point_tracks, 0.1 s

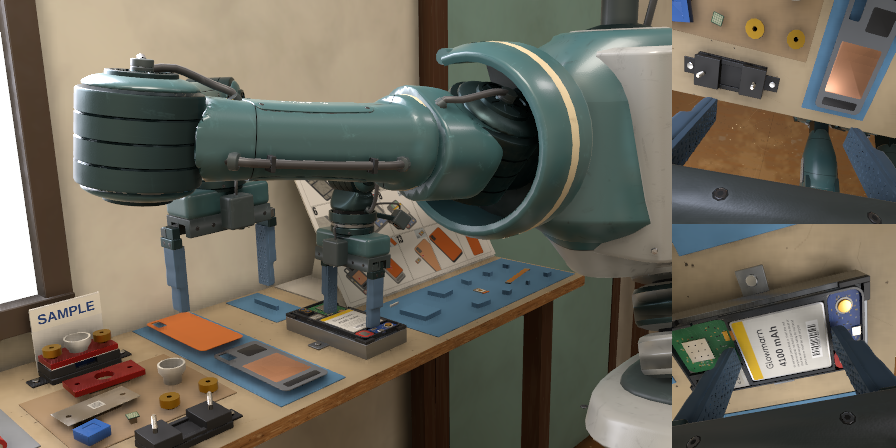R 22 130 1071, -1 98 18, 69 14 -71, 79. L -129 73 842, 4 97 24, 72 -19 67, 110. Base. Camera 415, -4 -97 -23
0: (351.4, 231.0, 1.049)
1: (327.4, 303.1, 1.107)
2: (374.5, 318.3, 1.036)
10: (216.8, 184.4, 0.814)
11: (268.2, 272.6, 0.886)
12: (176.3, 300.3, 0.799)
base: (0.000, 0.000, 0.000)

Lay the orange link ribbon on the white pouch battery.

0: (355.7, 226.6, 1.053)
1: (330.3, 297.5, 1.116)
2: (380.8, 314.5, 1.036)
10: (216.7, 184.4, 0.814)
11: (268.1, 272.6, 0.886)
12: (176.2, 300.3, 0.799)
